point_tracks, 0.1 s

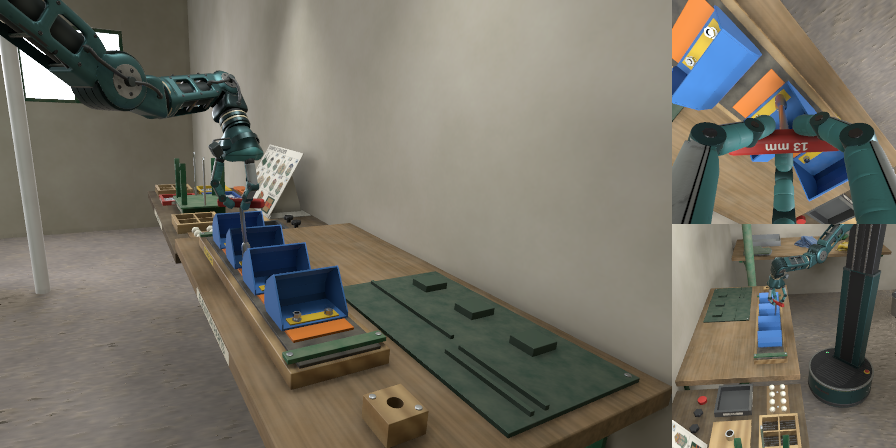R -208 -48 932, -4 96 26, -69 -22 69, 24, tips 0 -18 152, 16 9 151, -20 12 153. Base. Camera 1242, 4 -97 -26
0: (238.2, 145.2, 0.901)
1: (244.5, 202.9, 0.917)
2: (233.7, 199.3, 0.947)
3: (0.000, -0.018, 0.152)
4: (0.016, 0.009, 0.151)
5: (-0.020, 0.012, 0.153)
base: (0.000, 0.000, 0.000)

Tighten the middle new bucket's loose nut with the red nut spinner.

0: (239.3, 144.8, 0.904)
1: (242.9, 201.8, 0.925)
2: (237.3, 199.5, 0.945)
3: (0.000, -0.010, 0.147)
4: (0.006, 0.004, 0.145)
5: (-0.003, 0.002, 0.143)
